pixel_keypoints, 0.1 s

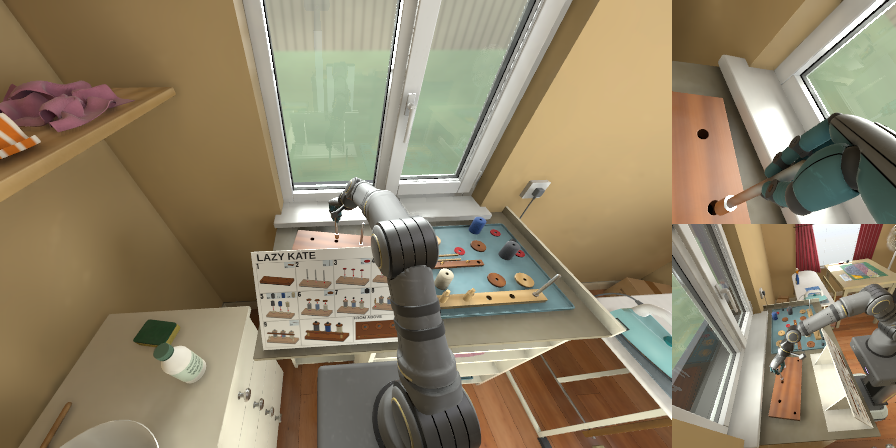R 0 -19 828, 0 72 70, -51 -60 61, 2, tips 13 31 104, 18 46 106, 3 45 104. Base. Camera 716, 0 -72 -69

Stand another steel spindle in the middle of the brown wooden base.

R500455503501495509499491501t501507498i499492497m500499500
